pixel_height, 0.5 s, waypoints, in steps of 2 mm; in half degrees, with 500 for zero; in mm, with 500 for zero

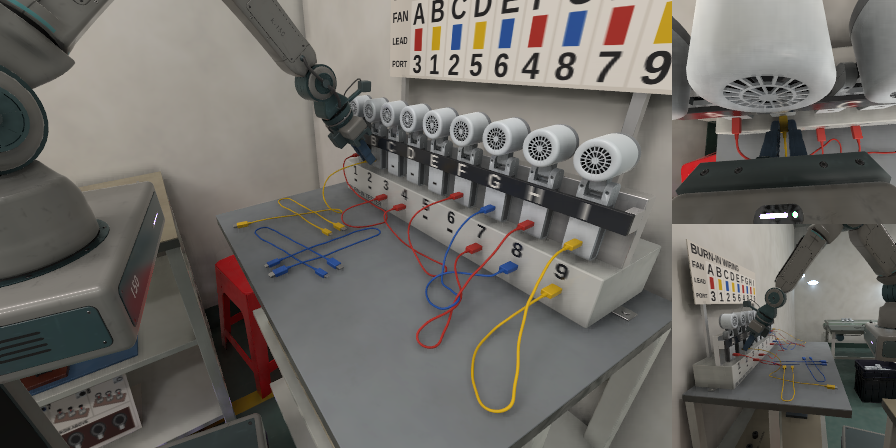R 62 253 824, 49 83 27, 48 0 -88, 11. Camera 1173, -3 46 88, 100 7 0

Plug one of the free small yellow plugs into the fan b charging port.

R368157460501500499489
